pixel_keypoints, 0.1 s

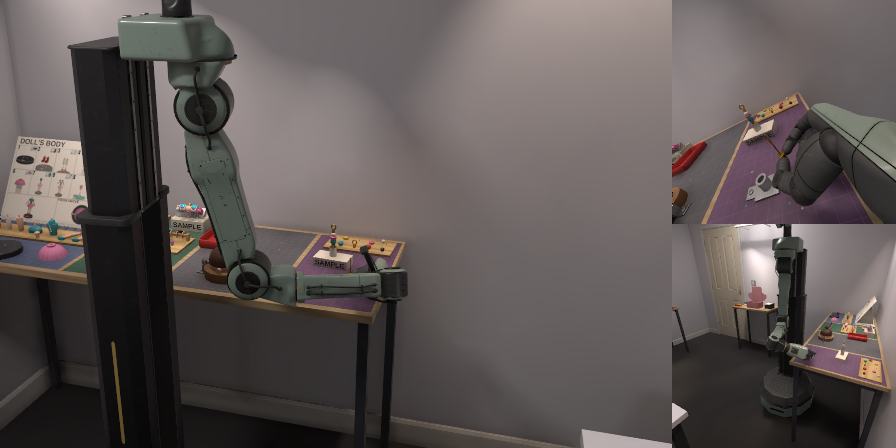R 38 146 1880, -72 23 65, 60 -27 76, 0, tips 22 42 129, 25 68 130, 8 53 80, -13 50 71. Base. Camera 1637, 2 -94 -35

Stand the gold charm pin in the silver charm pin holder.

R541565502t500503499i500497498m500500500r500500500 B500500500
